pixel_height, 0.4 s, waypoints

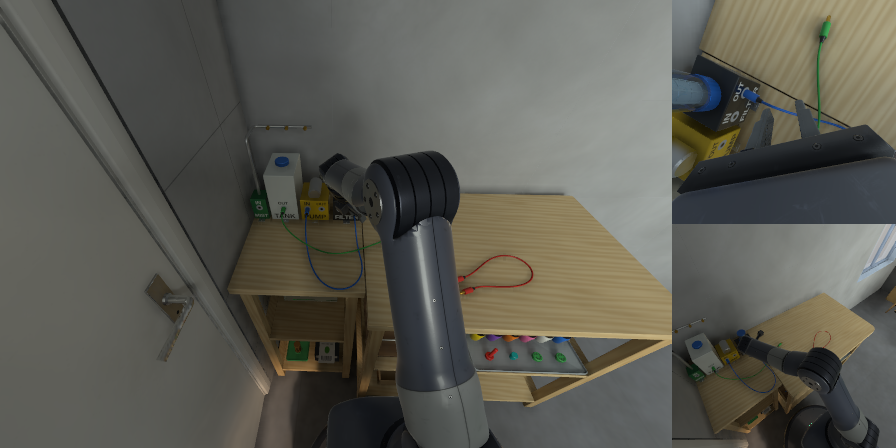R 69 550 614, 31 90 30, 65 3 -76, 34. Base. Camera 658, 0 69 72, 100 0 0

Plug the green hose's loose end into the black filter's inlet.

R401223074496554497500 B500500500
